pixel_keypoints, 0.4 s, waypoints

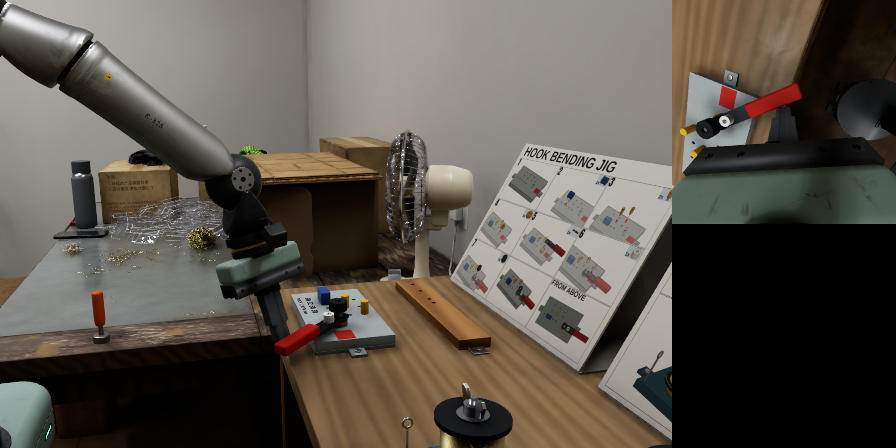R -78 155 876, 28 95 11, -78 29 -55, 0. Base. Camera 374, -1 -98 -21

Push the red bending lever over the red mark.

R431555466468667478462677470 B500500500
